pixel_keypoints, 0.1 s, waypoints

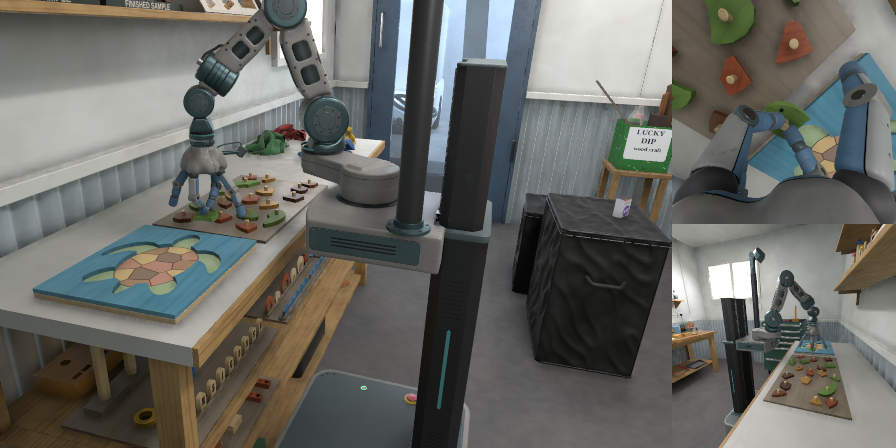R -326 -43 1259, -3 93 37, -31 34 -89, 5, tips 0 -12 155, 98 0 155, 0 13 156, -98 0 155. Base. Camera 1309, 3 -93 -36

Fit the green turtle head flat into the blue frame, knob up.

R358411462363481461359484466t500519488i500500500m500469478r500500500 B500500500
